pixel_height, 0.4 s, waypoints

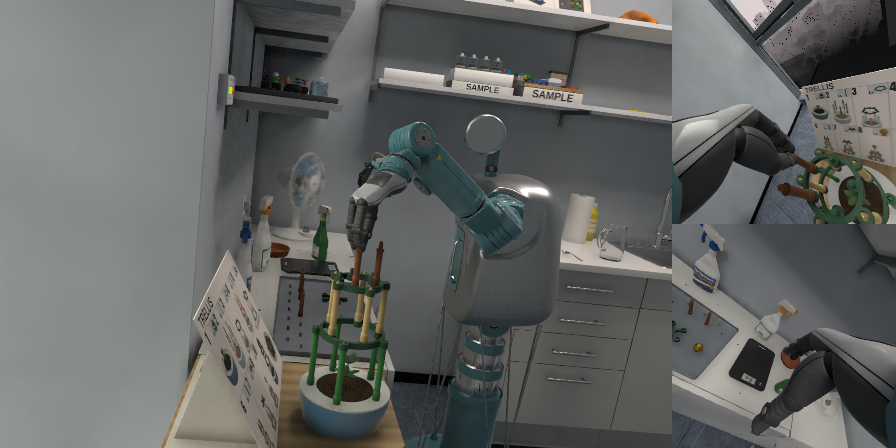R 182 260 1996, 0 100 0, -100 0 8, 96, tips 15 -12 123, 21 106 124, 4 106 125. L 73 232 983, -4 100 -4, 55 6 83, 1, tips 15 -39 124, 21 -54 125, 4 -56 125. Base. Camera 607, 2 20 98, 99 -12 0

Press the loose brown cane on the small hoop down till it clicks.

R375187347500500500500 L358243373501500497499t500497499i500501500m500501500 B500500500
